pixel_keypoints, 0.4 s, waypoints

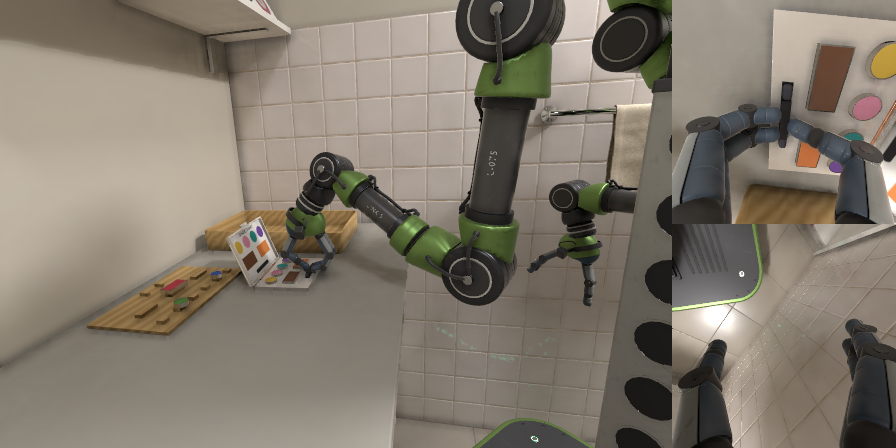R 591 155 965, -12 85 50, -54 -48 69, 126, tips 0 -75 146, 12 74 147, -12 74 147. L -57 107 837, 9 96 26, -98 4 20, 6, tips 0 12 129, 12 -11 130, -12 -11 130. Base. Camera 1130, -5 -96 -26

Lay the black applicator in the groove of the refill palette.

R742530501i500500500m500500500 L469493500468568501482568499t500503500i500497500m500497500 B500500499
